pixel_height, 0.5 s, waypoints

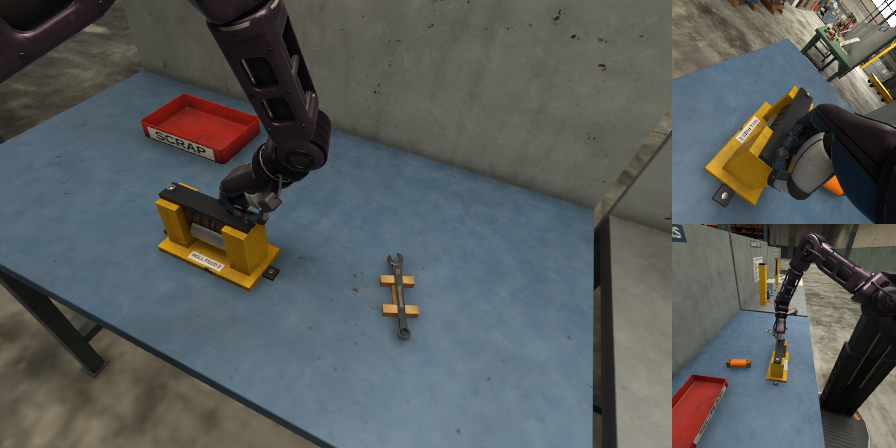R -119 451 433, 0 100 1, -92 0 40, 5, tips 15 26 91, 15 50 92, 5 37 63, -9 34 55, -18 33 50. Base. Camera 573, 4 72 69, 100 -5 0

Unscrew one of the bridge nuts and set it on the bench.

R244219121500373499495t500508497i501493497m500500495r500500496l500500496 B500500500
